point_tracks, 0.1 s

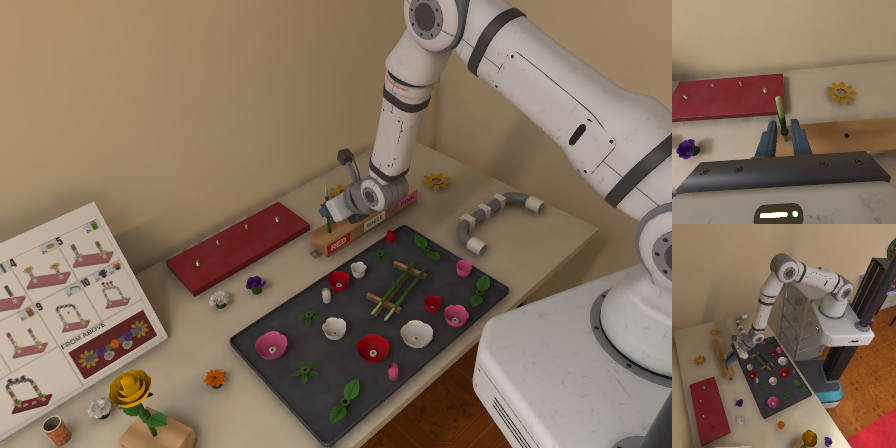R -15 -33 1181, -47 15 87, 75 -45 48, 19. Base. Camera 1553, -6 -77 -63
0: (355.5, 197.8, 1.076)
1: (321.4, 212.0, 1.171)
2: (334.9, 204.1, 1.190)
base: (0.000, 0.000, 0.000)

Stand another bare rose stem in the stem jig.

0: (360.5, 196.1, 1.058)
1: (325.7, 210.7, 1.153)
2: (339.3, 202.7, 1.172)
